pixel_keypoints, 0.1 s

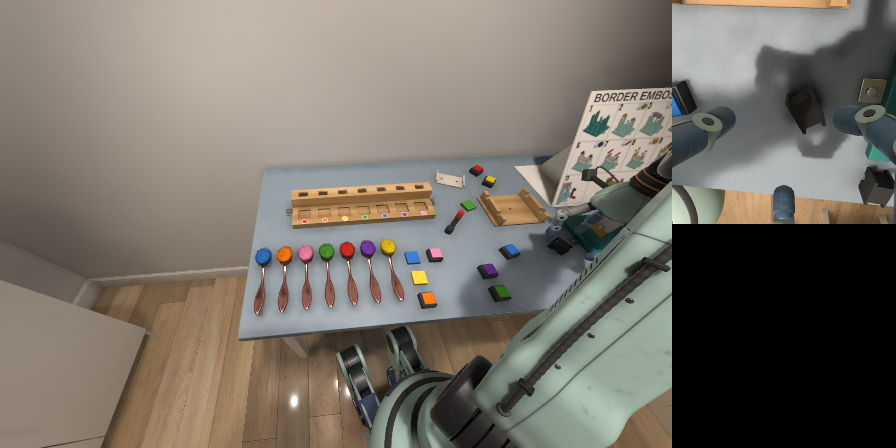R 561 33 525, -8 65 76, 92 34 -19, 78, tips 0 -47 147, 41 23 147, -41 23 147. Base. Camera 507, 0 -60 -80

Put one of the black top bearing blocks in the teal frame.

R786470518708511516758536512t500500500i500500500m500500500 B500500500
